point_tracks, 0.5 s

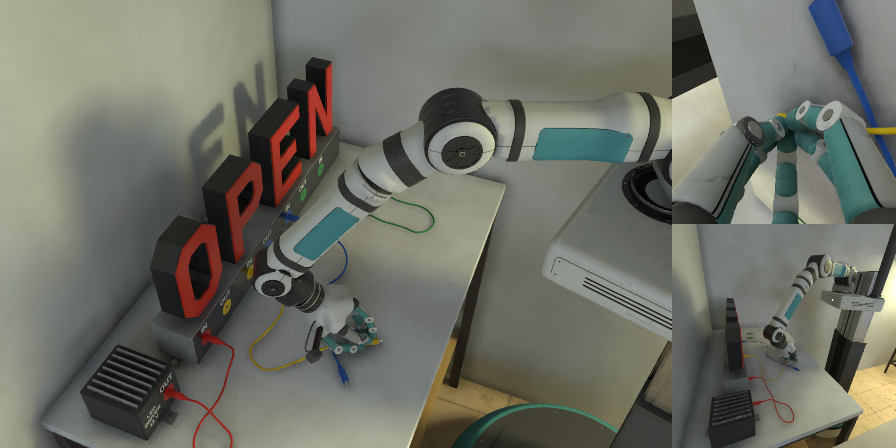R 56 214 1340, 65 53 55, -28 -50 82, 4, tips 0 -7 147, 15 -5 145, 11 14 146, -1 6 149, -12 -1 148. Base. Camera 1117, 0 -72 -70
0: (322.8, 305.7, 1.274)
1: (365.9, 338.5, 1.330)
2: (362.0, 330.5, 1.350)
3: (0.000, -0.007, 0.147)
4: (0.015, -0.005, 0.145)
5: (0.011, 0.014, 0.146)
6: (-0.001, 0.006, 0.149)
7: (-0.012, -0.001, 0.148)
base: (0.000, 0.000, 0.000)

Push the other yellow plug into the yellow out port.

0: (327.8, 291.2, 1.237)
1: (362.9, 325.3, 1.309)
2: (357.0, 319.9, 1.324)
3: (0.000, -0.004, 0.146)
4: (0.010, -0.003, 0.147)
5: (0.005, 0.007, 0.147)
6: (-0.002, 0.003, 0.149)
7: (-0.004, 0.000, 0.149)
